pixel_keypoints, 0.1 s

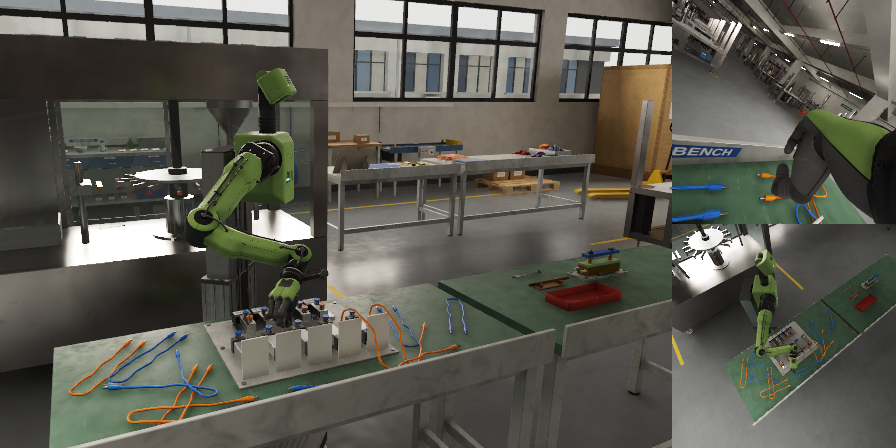R -137 275 1403, -11 98 -15, -22 -18 -96, 9, tips 17 30 106, 18 64 107, 6 43 74, -10 40 66. Base. Camera 1629, 1 -97 -24

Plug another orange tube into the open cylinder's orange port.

R449590491441659484439658489t500500500i500500500m500500499r500500500 B500500500
